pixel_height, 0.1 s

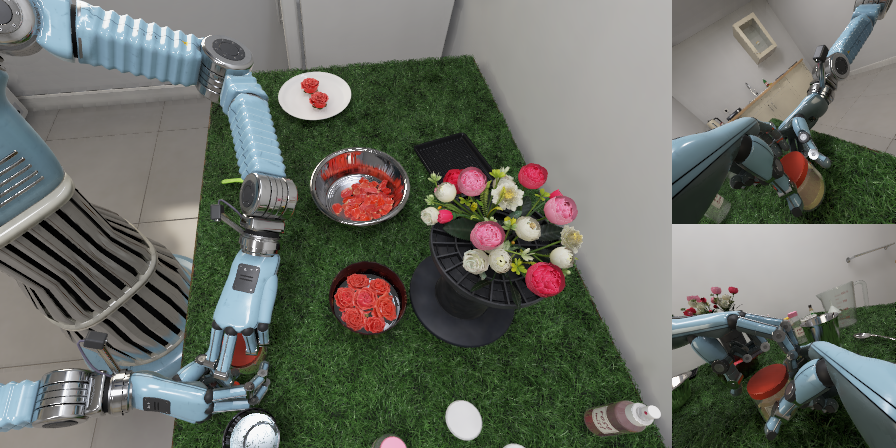R -180 667 157, 40 50 77, 88 0 -47, 82, tips 16 40 127, 26 139 127, 7 139 127, -9 63 72, -21 61 62. L -167 628 176, -3 99 -11, 23 12 97, 83, tips 16 -39 127, 26 -139 127, 7 -139 127, -9 -63 71, -20 -60 62. Camera 701, -1 84 54, 100 2 0

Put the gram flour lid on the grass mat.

R236357034t500499500i500500500m500501500r500499499l500500499 L240340074500518500499t500500500i500500500m500500500r500500500l500500499
